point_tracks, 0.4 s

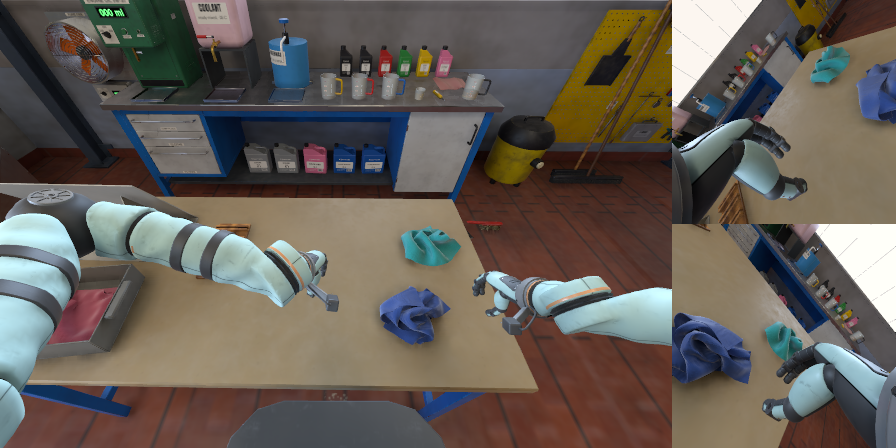R 319 167 549, 0 69 72, -11 -72 69, 33, tips 13 17 104, 18 62 105, 3 63 105. L -41 125 548, 0 69 72, -26 70 -67, 39, tips 12 -13 105, 18 -65 105, 3 -65 105. Base. Head 0 45. Camera 1504, 0 -69 -72
0: (511.3, 269.5, 0.462)
1: (489.8, 312.4, 0.531)
2: (477.3, 289.7, 0.567)
3: (0.013, 0.017, 0.104)
4: (0.018, 0.062, 0.105)
5: (0.003, 0.063, 0.105)
10: (312.3, 246.2, 0.461)
11: (311.2, 293.3, 0.528)
12: (319.9, 269.7, 0.567)
13: (0.012, -0.013, 0.105)
14: (0.018, -0.065, 0.105)
15: (0.003, -0.065, 0.105)
base: (0.000, 0.000, 0.000)
head: (0.001, 0.785)

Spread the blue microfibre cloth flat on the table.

0: (499.0, 267.8, 0.485)
1: (476.4, 308.3, 0.555)
2: (471.8, 287.9, 0.589)
3: (0.013, 0.018, 0.104)
4: (0.018, 0.060, 0.105)
5: (0.003, 0.062, 0.105)
10: (312.4, 246.3, 0.461)
11: (311.4, 293.4, 0.528)
12: (320.1, 269.7, 0.567)
